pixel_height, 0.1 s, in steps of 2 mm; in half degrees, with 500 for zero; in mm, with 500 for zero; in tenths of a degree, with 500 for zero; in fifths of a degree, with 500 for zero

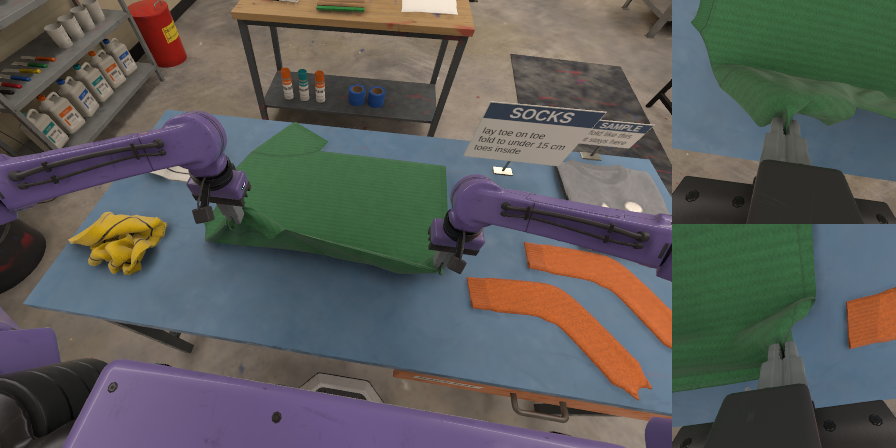R 238 608 293, -1 100 -6, 99 0 -15, 4. L -215 517 356, 0 100 2, 99 0 -15, 4. Base. Head 9 57. Camera 1542, 0 84 54, 100 0 0

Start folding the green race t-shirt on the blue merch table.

R439254467494500501496 L241201510501500500496 B500500500 E500500
